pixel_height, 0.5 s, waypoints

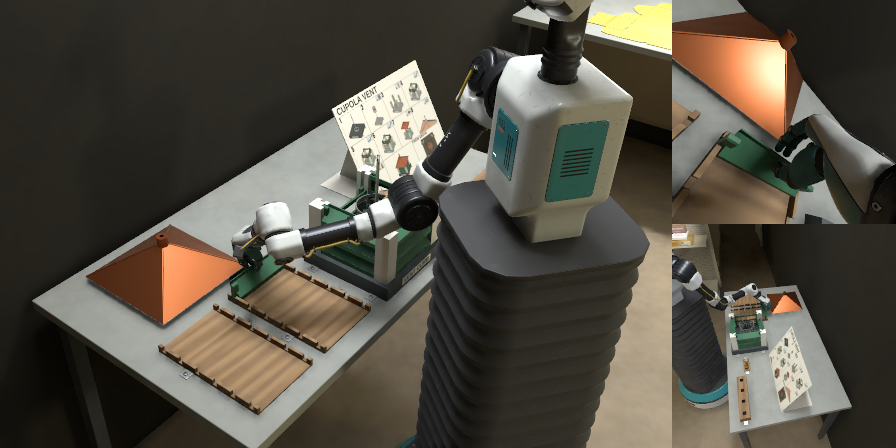R -195 1173 1460, 12 98 14, -76 0 65, 14, tips 15 32 124, 24 61 125, 6 62 125, -10 40 66, -21 39 60. Base. Camera 1222, 0 58 81, 100 -1 0

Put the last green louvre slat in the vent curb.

R251264049500500500486t500507500i500491500m500491500r500500499l500500500 B500500500
